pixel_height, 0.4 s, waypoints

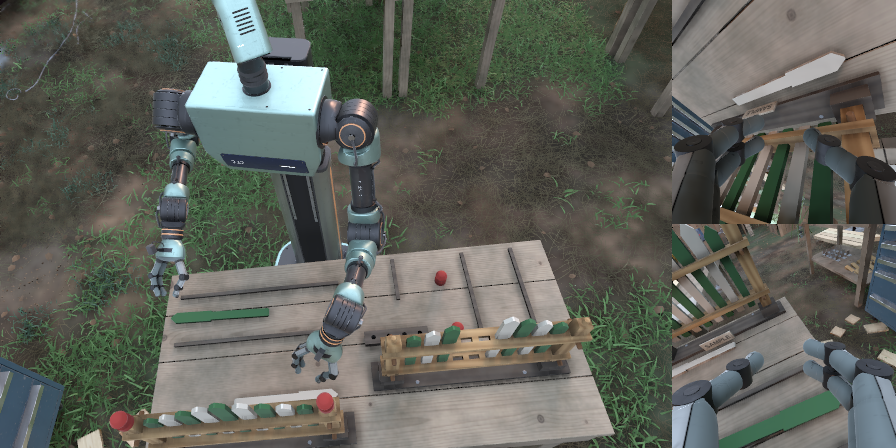R -563 1126 560, -8 48 -87, -94 25 22, 38, tips 0 -28 145, 12 27 146, -12 26 146. L -153 1147 331, -42 86 -29, 83 24 -50, 37, tips 0 27 145, 12 -27 146, -12 -27 146. Base. Camera 1323, -6 82 56, 100 8 0

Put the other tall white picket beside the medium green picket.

R167290198500500500500t500501500i500500500m500500500 L310371169500507496510t500505500i500495500m500495500
